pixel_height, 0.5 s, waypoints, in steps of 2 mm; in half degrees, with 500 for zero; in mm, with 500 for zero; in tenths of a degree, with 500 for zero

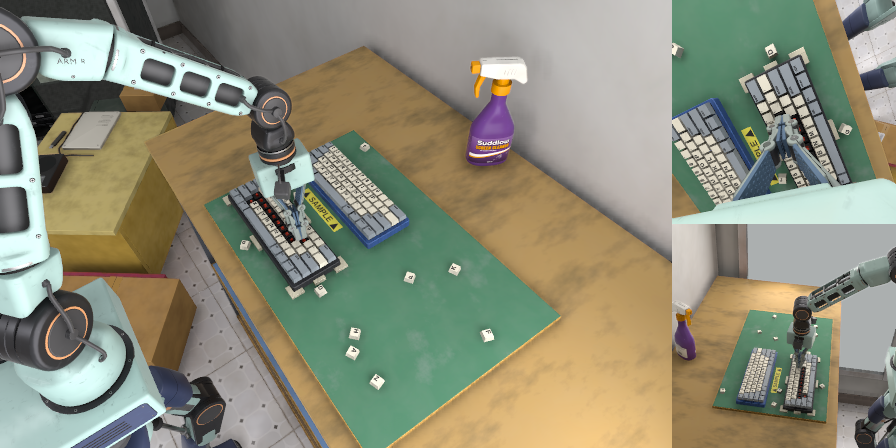R -133 722 584, 6 99 -11, -92 0 -40, 0. Base. Camera 1754, -6 77 63, 100 8 0

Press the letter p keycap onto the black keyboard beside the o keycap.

R326232523512477507533 B500500500
